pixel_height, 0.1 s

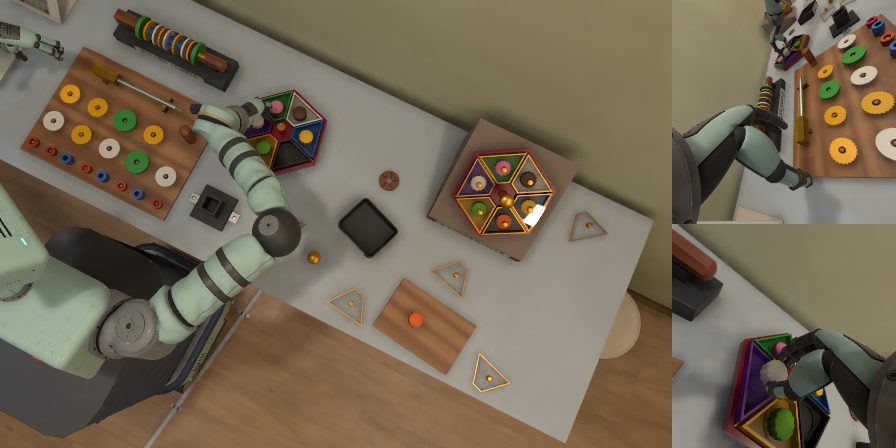R -168 1211 450, 0 100 0, 71 0 71, 29, tips 12 19 105, 20 61 105, 5 60 105. L -653 1131 568, 0 100 0, -99 0 -10, 68, tips 13 1 104, 20 -79 105, 6 -80 105. Base. Camera 1279, 2 99 16, 100 -2 0

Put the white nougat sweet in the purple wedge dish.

R255119062500500500485t501508499i500497499m500495498 L040055148500500500501t500499500i500501500m500500500 B500500500
